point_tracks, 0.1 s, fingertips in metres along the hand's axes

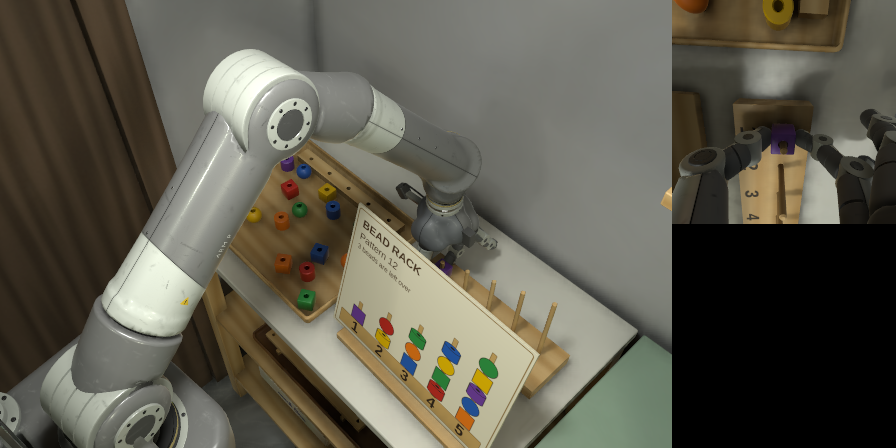R 191 74 1303, 8 61 79, 75 -56 35, 23, tips 0 -25 176, 30 95 176, 0 21 178, -30 103 174. Base. Camera 1116, -5 -64 -77
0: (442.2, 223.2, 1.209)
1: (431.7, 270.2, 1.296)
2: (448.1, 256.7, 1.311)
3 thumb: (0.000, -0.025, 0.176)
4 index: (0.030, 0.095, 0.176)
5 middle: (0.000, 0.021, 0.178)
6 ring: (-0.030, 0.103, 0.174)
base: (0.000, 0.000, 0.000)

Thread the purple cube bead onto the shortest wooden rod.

0: (442.1, 223.0, 1.209)
1: (434.5, 267.7, 1.298)
2: (445.3, 258.8, 1.308)
3 thumb: (0.000, -0.018, 0.174)
5 middle: (0.000, 0.010, 0.175)
6 ring: (-0.030, 0.107, 0.172)
